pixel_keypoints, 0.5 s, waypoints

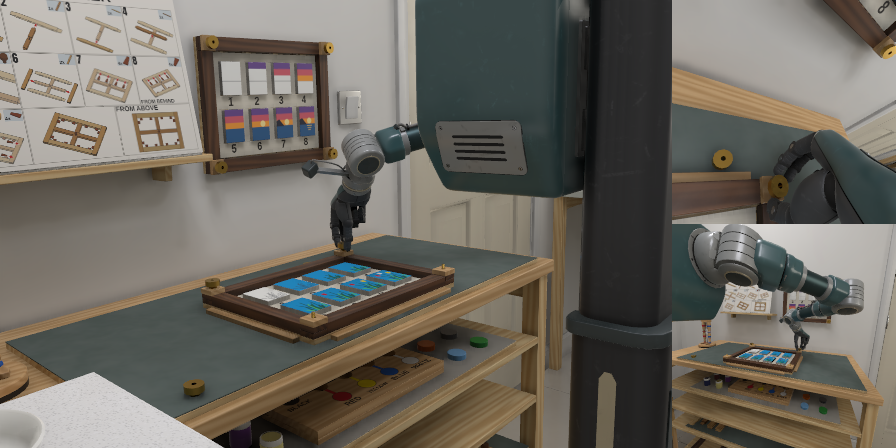R 18 39 1325, 4 98 19, -25 -17 95, 25, tips 15 26 124, 24 66 125, 6 66 125, -10 43 56, -22 42 51. Base. Camera 357, -4 -98 -19

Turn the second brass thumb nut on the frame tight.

R505442500518527508496525493t500500500i500502500m500502500r500498506l500498505 B500500500
